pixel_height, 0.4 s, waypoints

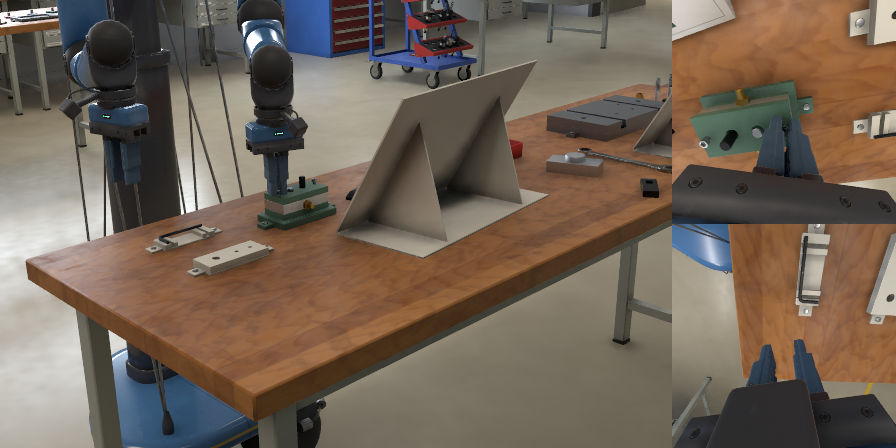R -371 439 1486, 0 100 0, 83 0 -55, 24. L -121 501 1593, 0 100 1, -93 0 -37, 8. Base. Camera 571, -1 34 94, 100 3 0

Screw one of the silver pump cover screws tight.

R124174132 L277187070500504499515 B500500500
